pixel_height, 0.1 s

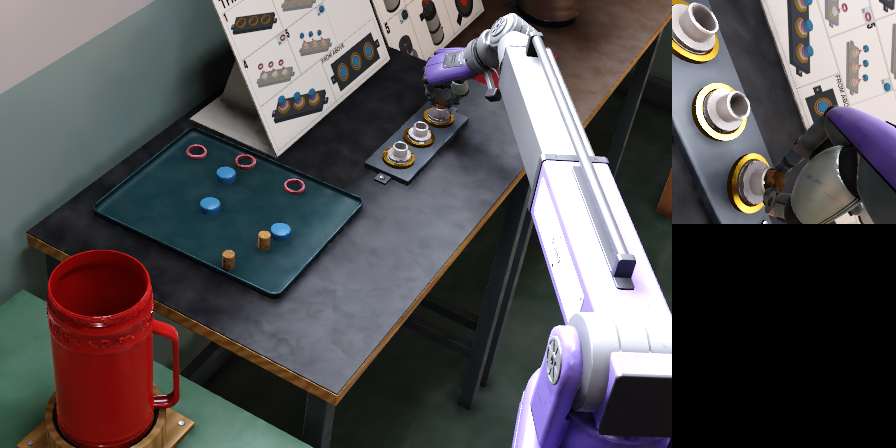R 309 1146 1748, 11 92 37, -98 3 21, 0, tips 15 32 122, 16 62 122, 7 33 73, -8 28 67, -17 30 59. Base. Camera 1200, 6 64 76, 100 -10 0

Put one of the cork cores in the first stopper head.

R440099055500500500499t500499500m500500500r500501499l501500501 B500500500
